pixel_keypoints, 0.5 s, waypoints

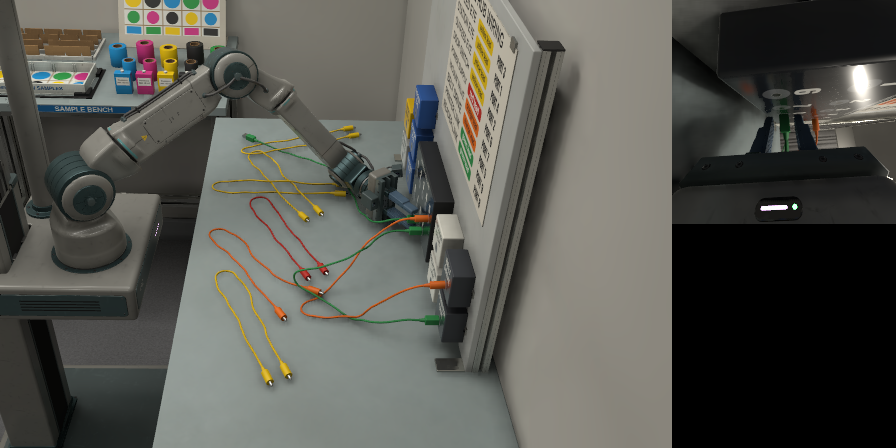R 158 -15 1564, 60 50 -62, 4 -80 -60, 29. Base. Camera 968, 4 -81 -59

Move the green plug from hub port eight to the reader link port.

R540420467571491502575480491 B500500500
